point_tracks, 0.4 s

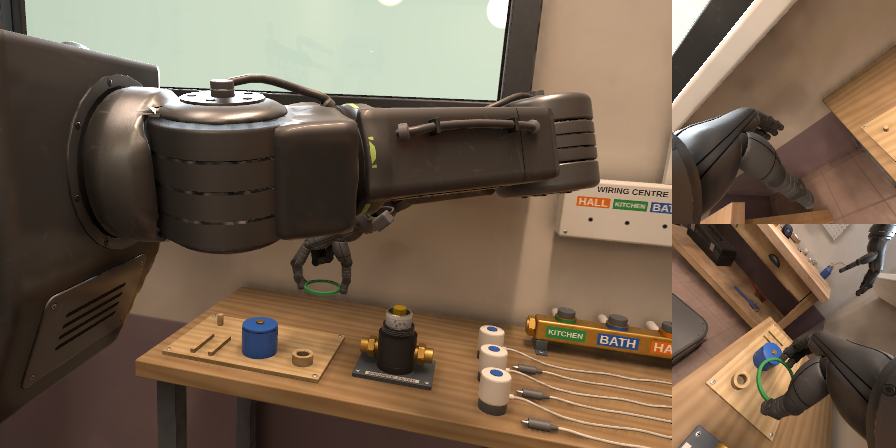R -23 96 802, -9 97 24, -98 -12 14, 54, tips 12 4 105, 20 70 105, 5 70 105, -8 35 48, -18 35 44. L -377 -72 878, -5 98 20, -15 19 -97, 81, tips 13 10 103, 18 -89 104, 3 -90 105, -11 -90 102, -24 -88 86. Base. Camera 387, 5 -98 -20
0: (326.8, 209.8, 0.773)
1: (343.3, 286.4, 0.797)
2: (298.1, 279.8, 0.807)
3: (0.012, 0.004, 0.105)
4: (0.020, 0.070, 0.105)
5: (0.005, 0.070, 0.105)
6: (-0.008, 0.035, 0.048)
7: (-0.018, 0.035, 0.044)
10: (116.8, 111.3, 0.854)
11: (101.7, 185.1, 0.829)
12: (134.7, 178.7, 0.927)
13: (0.013, 0.010, 0.103)
14: (0.018, -0.089, 0.104)
15: (0.003, -0.090, 0.105)
16: (-0.011, -0.090, 0.102)
17: (-0.024, -0.088, 0.086)
base: (0.000, 0.000, 0.000)

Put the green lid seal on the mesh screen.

0: (374.4, 213.1, 0.771)
1: (383.8, 291.7, 0.783)
2: (350.6, 282.8, 0.812)
3: (0.013, 0.011, 0.105)
4: (0.020, 0.067, 0.105)
5: (0.005, 0.066, 0.105)
6: (-0.008, 0.036, 0.048)
10: (116.9, 111.4, 0.854)
11: (101.7, 185.1, 0.829)
12: (134.7, 178.7, 0.927)
